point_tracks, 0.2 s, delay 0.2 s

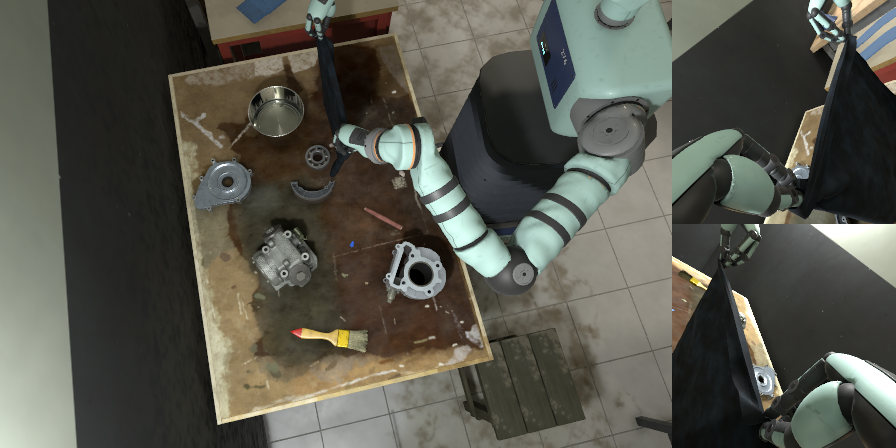R -39 -424 1010, -12 39 91, -60 71 -38, 0, tips 13 26 104, 18 37 104, 3 36 104. L 23 -158 937, -16 18 97, 87 49 5, 0, tips 13 -34 105, 18 -43 106, 4 -39 106. Base. Camera 1145, 1 -26 -97
0: (322.3, -11.7, 0.901)
1: (320.2, 32.2, 1.014)
2: (314.8, 37.1, 1.006)
3: (0.013, 0.026, 0.104)
4: (0.018, 0.037, 0.104)
5: (0.003, 0.036, 0.104)
10: (357.8, 124.5, 0.820)
11: (350.2, 149.6, 0.937)
12: (341.9, 144.8, 0.936)
13: (0.013, -0.034, 0.105)
14: (0.018, -0.043, 0.106)
15: (0.004, -0.039, 0.106)
base: (0.000, 0.000, 0.000)

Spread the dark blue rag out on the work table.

3: (0.015, 0.052, 0.093)
4: (0.015, 0.022, 0.095)
5: (0.005, 0.030, 0.100)
10: (357.7, 124.6, 0.820)
11: (350.2, 149.7, 0.937)
12: (341.8, 144.9, 0.936)
13: (0.017, -0.064, 0.090)
14: (0.015, -0.023, 0.096)
15: (0.005, -0.029, 0.100)
